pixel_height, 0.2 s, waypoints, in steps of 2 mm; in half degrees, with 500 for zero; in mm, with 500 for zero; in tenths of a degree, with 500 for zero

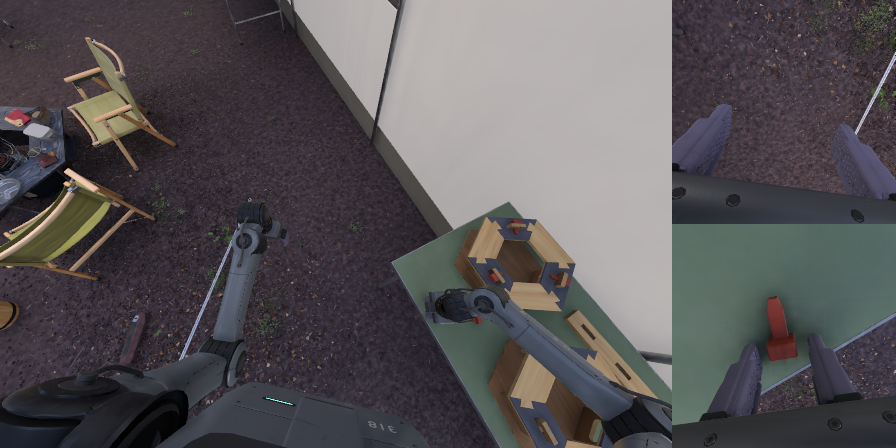R 336 860 5, 0 100 -1, 1 -1 -100, 45. L -230 781 245, 0 100 0, -98 0 20, 94. Base. Camera 1657, 0 93 36, 100 0 0

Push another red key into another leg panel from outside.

R428307398500500500495 L272236438 B500500500
